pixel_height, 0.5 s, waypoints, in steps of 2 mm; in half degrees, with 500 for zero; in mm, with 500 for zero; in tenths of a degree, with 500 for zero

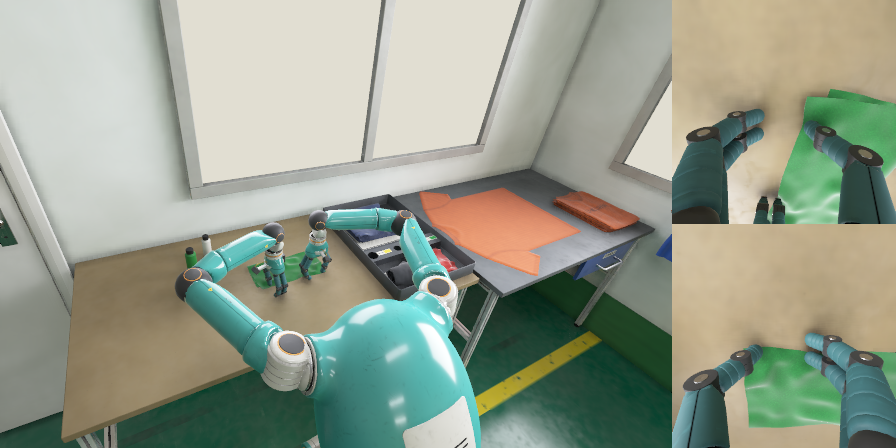R -4 910 1031, 0 100 0, -84 0 -54, 46, tips 0 -32 145, 12 31 147, -12 31 146. L -147 910 937, 0 100 0, -63 0 77, 44, tips 0 31 145, 12 -29 147, -12 -31 147. Base. Camera 1727, 5 55 83, 100 -8 0

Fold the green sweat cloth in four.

R313270408500500500499t500501500i500500500m500501501 L272285408501500500499t500500500i500501500m500501500 B500500500
